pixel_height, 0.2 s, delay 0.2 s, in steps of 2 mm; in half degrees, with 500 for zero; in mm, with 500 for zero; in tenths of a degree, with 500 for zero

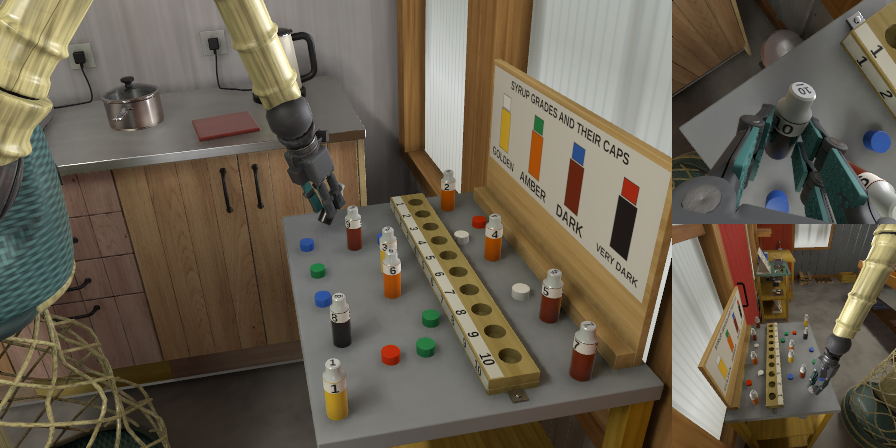R -58 572 1127, 24 94 25, 72 0 -69, 30. Base. Camera 1497, -3 49 87, 100 7 0

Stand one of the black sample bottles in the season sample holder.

R327201463510501489471 B500500500
